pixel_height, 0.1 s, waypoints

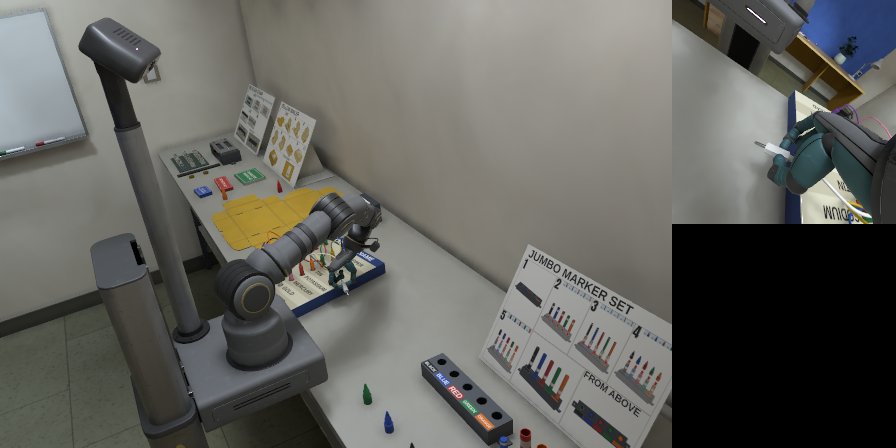R -109 921 1422, 4 99 -15, -98 1 -22, 2, tips 15 27 90, 16 47 92, 5 38 53. Base. Camera 981, -6 45 89, 99 14 0

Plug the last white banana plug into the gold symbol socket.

R309263142538544502498t502513494i502488492m500500500 B500499500
